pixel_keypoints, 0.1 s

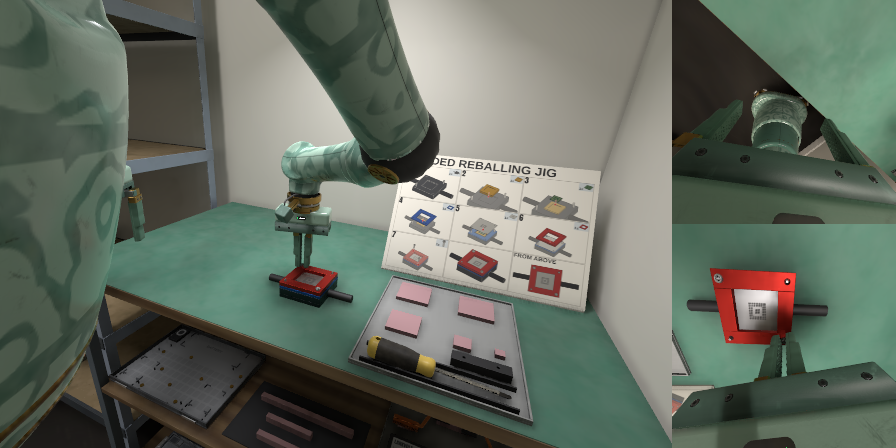R -73 80 707, -6 94 35, -99 -10 10, 8. L -420 17 583, -5 94 34, 99 1 12, 110. Base. Camera 1190, 5 -94 -35

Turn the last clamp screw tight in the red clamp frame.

R467475502469555495463551507 L254414500 B500500500
